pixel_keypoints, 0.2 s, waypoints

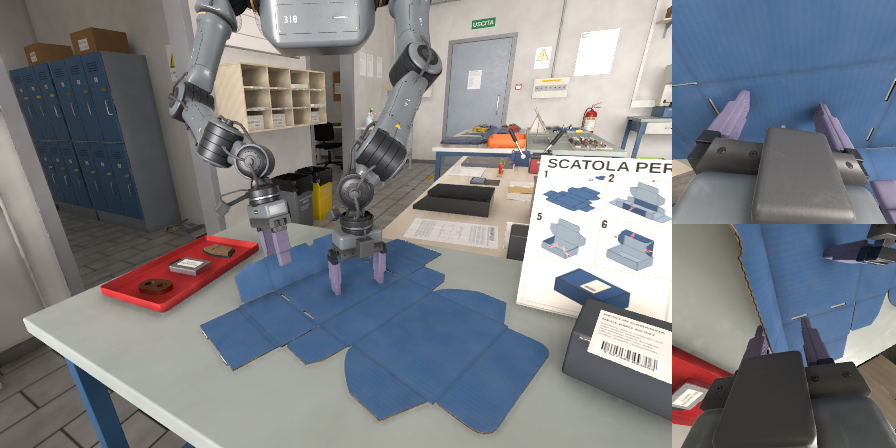R -125 73 695, 20 97 17, 62 1 -78, 47. L 48 126 699, 4 94 35, -92 17 -35, 93. Base. Camera 377, -4 -94 -35

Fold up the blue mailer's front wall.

R435469469438546479453555488 L519512510496598511544576512 B500500500
